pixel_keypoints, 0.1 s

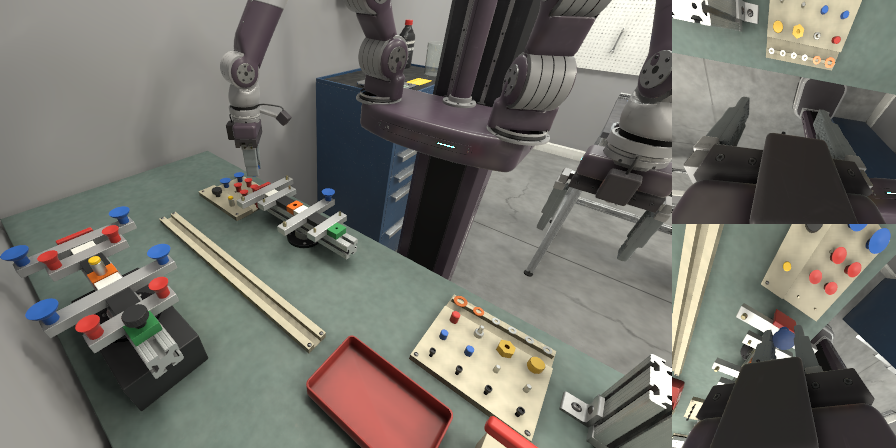R -207 -142 767, -3 79 61, -7 -61 79, 29. L 373 15 459, -2 80 60, -75 -41 51, 94. Base. Camera 501, 3 -79 -61

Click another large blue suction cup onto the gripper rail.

R417342435423420456424414427 L792404499703491499791539499
